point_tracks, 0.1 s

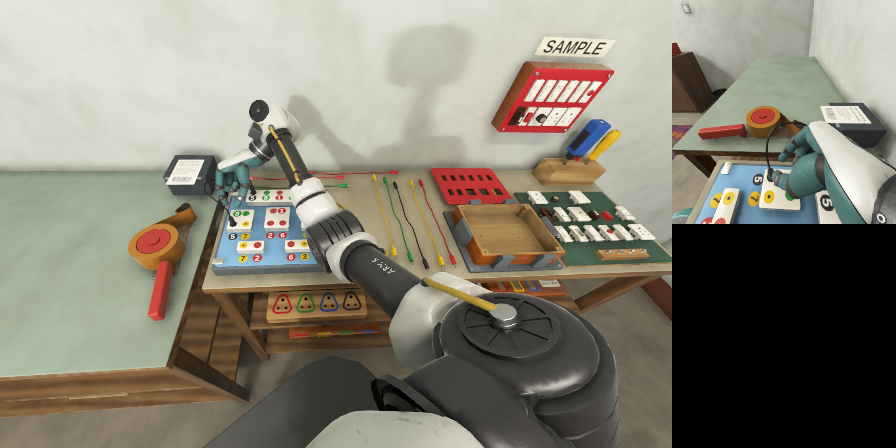R -262 -56 639, -15 96 22, -98 -17 8, 5, tips 15 32 124, 16 62 126, 6 44 74, -10 41 66, -22 40 59. Base. Head -38 46. Camera 578, 5 -64 -77
0: (233.6, 151.5, 0.613)
1: (235.3, 201.4, 0.638)
2: (225.7, 199.7, 0.640)
3: (0.015, 0.032, 0.124)
4: (0.016, 0.062, 0.126)
5: (0.006, 0.044, 0.074)
6: (-0.010, 0.041, 0.066)
7: (-0.022, 0.040, 0.059)
base: (0.000, 0.000, 0.000)
head: (-0.662, 0.806)

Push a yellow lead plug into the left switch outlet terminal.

0: (241.8, 132.3, 0.588)
1: (244.4, 184.5, 0.625)
2: (234.5, 182.7, 0.626)
3: (0.015, 0.032, 0.125)
4: (0.015, 0.062, 0.125)
5: (0.007, 0.044, 0.073)
6: (-0.010, 0.040, 0.066)
7: (-0.021, 0.039, 0.060)
